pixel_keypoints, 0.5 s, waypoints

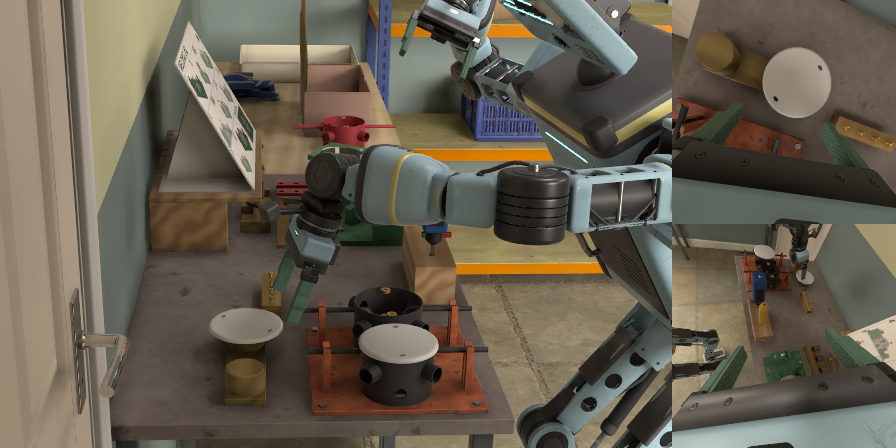R 182 -303 2039, -32 85 -42, -91 -40 -12, 110. L -76 115 1672, -36 89 27, -20 -35 91, 110. Camera 1630, 2 -93 -37

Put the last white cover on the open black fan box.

R613184500 L467511505436588506442641506
